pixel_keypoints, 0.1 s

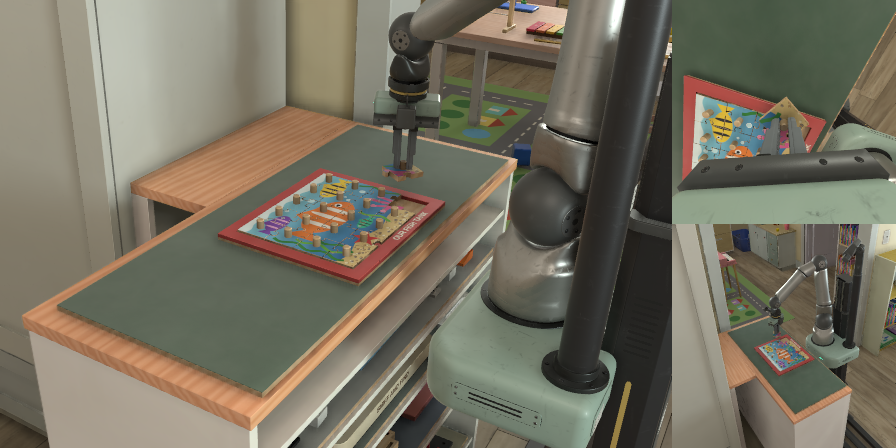R 119 -111 1433, -2 88 47, 99 8 -9, 11. Base. Camera 643, 3 -89 -46

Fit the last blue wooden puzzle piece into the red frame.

R573314487563410489574414485 B500500500
